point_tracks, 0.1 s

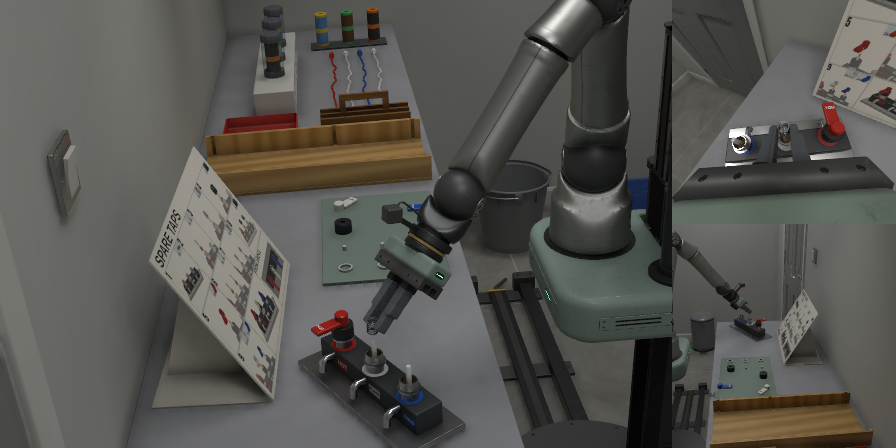R 62 144 1389, -54 84 2, -53 -36 77, 16. Base. Camera 1710, -8 -88 -46
0: (420.6, 252.1, 1.387)
1: (383.4, 325.1, 1.375)
2: (369.8, 314.4, 1.403)
base: (0.000, 0.000, 0.000)

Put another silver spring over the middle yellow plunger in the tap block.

0: (421.1, 261.7, 1.394)
1: (382.9, 333.5, 1.385)
2: (371.7, 324.6, 1.408)
